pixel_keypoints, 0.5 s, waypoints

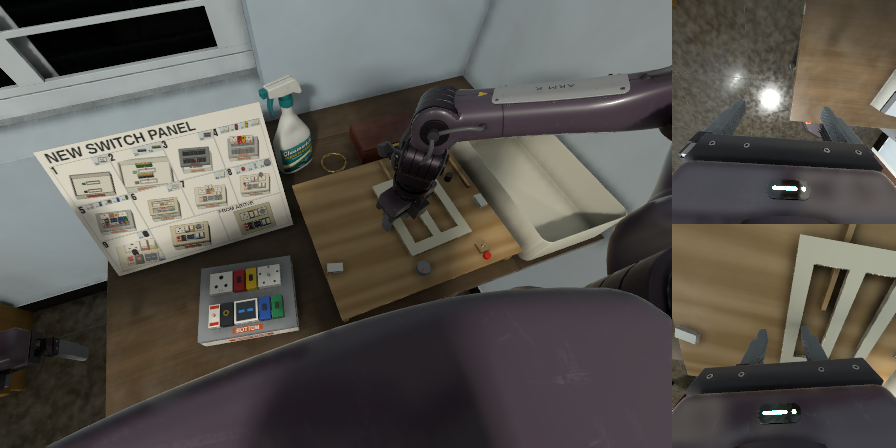R 135 -12 695, -3 46 89, 81 -51 30, 48. L -491 238 519, 0 50 87, 94 -30 17, 110. Base. Head -20 60. Camera 697, 0 -50 -87

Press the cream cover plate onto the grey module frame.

R602421548573474547598459537 L139698500249690500163733500 B500500500
